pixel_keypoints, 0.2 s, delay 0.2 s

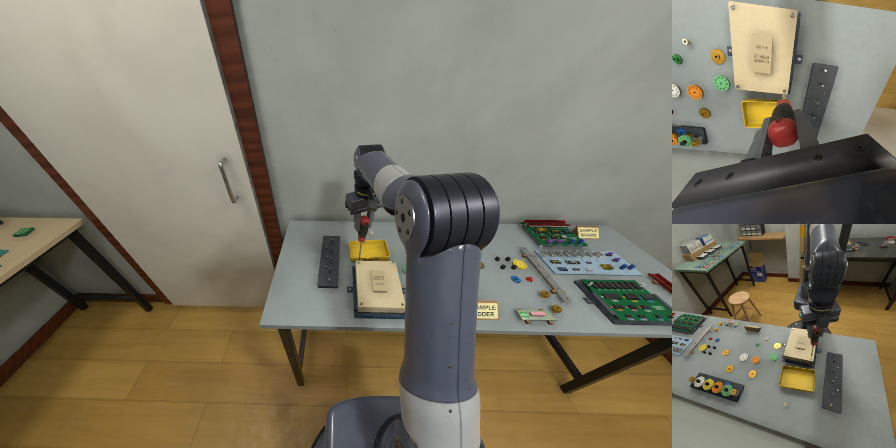R 87 4 719, 0 76 65, -93 24 -28, 31. Base. Camera 1504, 0 -77 -64

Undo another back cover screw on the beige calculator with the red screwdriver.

R528460522530503518519508520
